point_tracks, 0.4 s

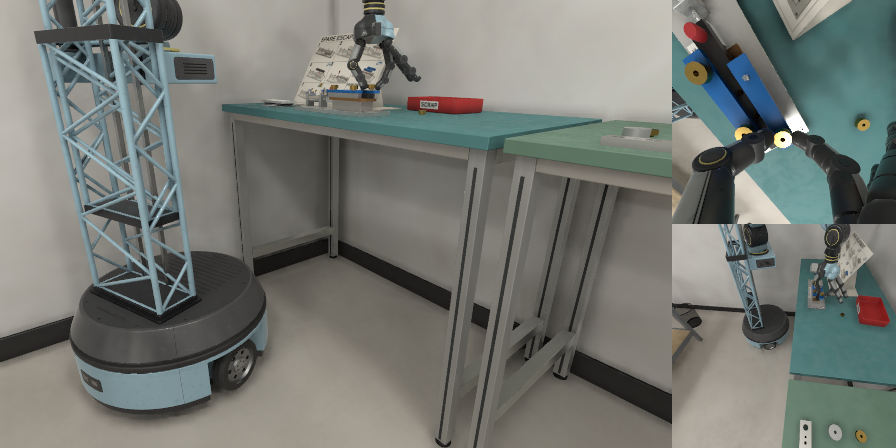R 106 -419 1157, 0 94 35, 99 -4 11, 20, tips 0 -25 175, 30 126 155, 0 19 179, -30 126 156. Base. Camera 951, 1 -94 -35
0: (372.4, 36.5, 1.115)
1: (364.3, 81.3, 1.154)
2: (377.6, 81.3, 1.159)
3: (0.000, -0.025, 0.175)
4: (0.030, 0.126, 0.155)
5: (0.000, 0.019, 0.179)
6: (-0.030, 0.126, 0.156)
base: (0.000, 0.000, 0.000)

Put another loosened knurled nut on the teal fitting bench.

0: (372.2, 36.2, 1.114)
1: (367.4, 81.1, 1.150)
2: (373.7, 81.0, 1.162)
3: (0.000, -0.015, 0.177)
5: (0.000, 0.007, 0.174)
6: (-0.030, 0.125, 0.156)
